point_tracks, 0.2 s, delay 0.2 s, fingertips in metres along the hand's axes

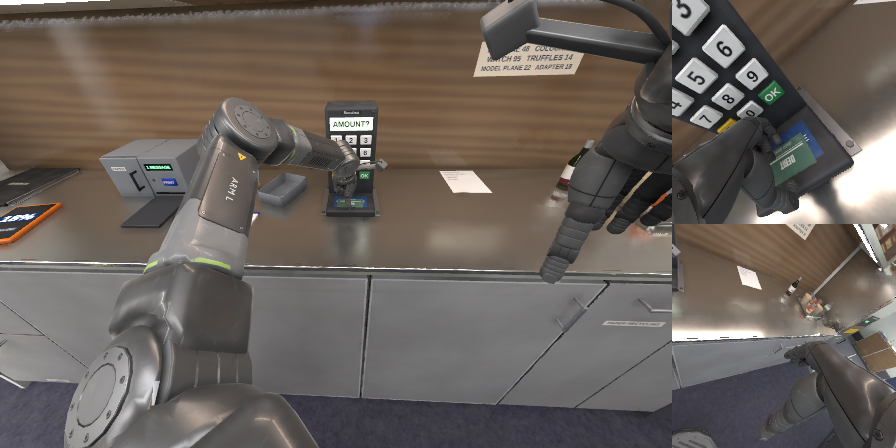R 231 15 248, 3 80 59, 74 -41 53, 96, tips 15 -12 123, 21 106 124, 4 106 125, -13 107 122, -28 104 102. L 47 -71 842, 3 81 59, -8 59 -80, 37, tips 15 -11 113, 15 -83 114, 6 -44 74, -10 -40 66, -21 -39 59. Camera 473, -3 -80 -59
0: (659.3, 106.5, 0.177)
1: (552.6, 267.8, 0.217)
2: (582.7, 214.7, 0.278)
3 thumb: (0.015, -0.012, 0.123)
4 index: (0.021, 0.106, 0.124)
5 middle: (0.004, 0.106, 0.125)
6 ring: (-0.013, 0.107, 0.122)
7 little: (-0.028, 0.104, 0.102)
10: (349.0, 168.1, 0.771)
11: (348.6, 206.3, 0.819)
12: (349.2, 197.3, 0.865)
13 thumb: (0.015, -0.011, 0.113)
14 index: (0.015, -0.083, 0.114)
15 middle: (0.006, -0.044, 0.074)
16 ring: (-0.010, -0.040, 0.066)
17 little: (-0.021, -0.039, 0.059)

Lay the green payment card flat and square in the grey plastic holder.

0: (656.0, 106.7, 0.178)
1: (550.8, 266.6, 0.219)
2: (581.1, 214.2, 0.280)
10: (349.0, 170.4, 0.776)
11: (348.6, 207.5, 0.827)
12: (349.1, 199.7, 0.867)
13 thumb: (0.016, -0.016, 0.107)
14 index: (0.016, -0.078, 0.108)
15 middle: (0.006, -0.044, 0.075)
